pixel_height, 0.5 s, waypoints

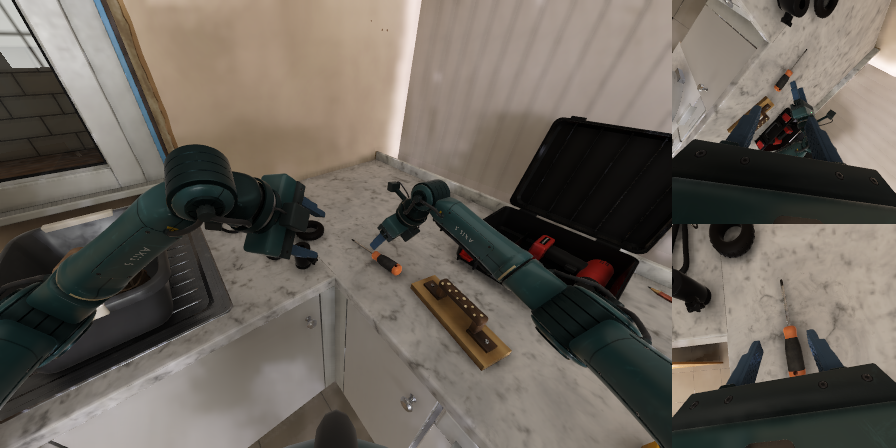R 133 431 530, -32 87 37, 77 1 64, 62. L -40 259 336, 47 71 53, 18 -66 73, 62. Base. Head 0 35. Camera 527, 0 58 81, 100 0 0

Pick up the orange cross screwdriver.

R383238096501500500500 L329233265495487484500 B500500500 E501500
